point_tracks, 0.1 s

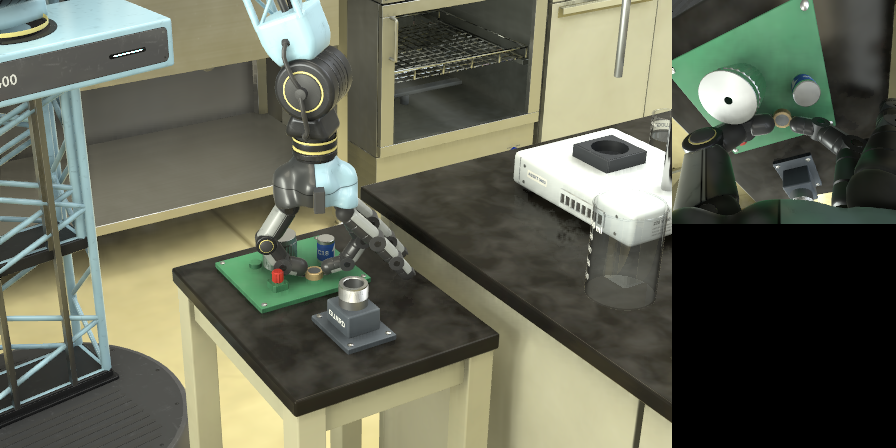R -28 66 1556, 0 90 45, 99 -5 10, 18, tips 0 -24 158, 30 122 159, 0 17 160, -30 122 159. Camera 763, -1 -89 -45
0: (314.3, 192.3, 1.503)
1: (301.5, 271.4, 1.554)
2: (328.5, 269.9, 1.558)
3: (0.000, -0.024, 0.158)
4: (0.030, 0.122, 0.159)
5: (0.000, 0.017, 0.160)
6: (-0.030, 0.122, 0.159)

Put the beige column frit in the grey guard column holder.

0: (314.2, 181.1, 1.495)
1: (306.8, 260.8, 1.548)
2: (323.2, 259.8, 1.550)
3: (0.000, -0.020, 0.157)
4: (0.030, 0.115, 0.165)
5: (0.000, 0.012, 0.158)
6: (-0.030, 0.115, 0.165)
